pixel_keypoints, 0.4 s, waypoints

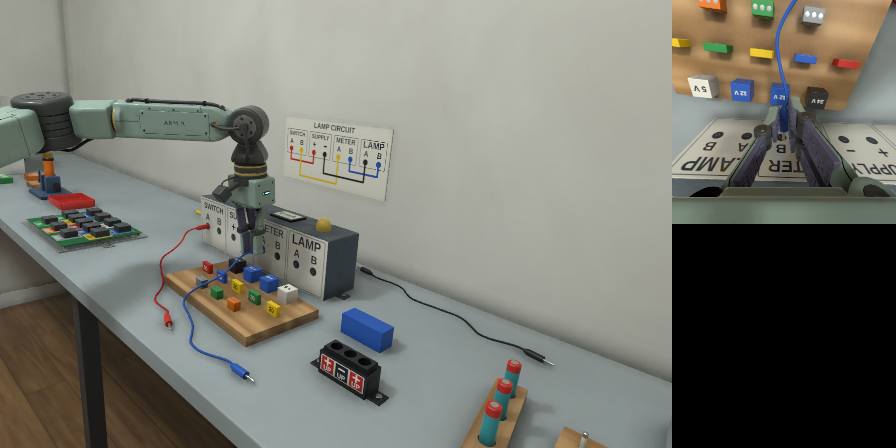R -170 44 881, -3 94 34, -78 -23 58, 10. Base. Camera 392, 9 -96 -27

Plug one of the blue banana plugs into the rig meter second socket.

R422465521425549517419545511 B500500500
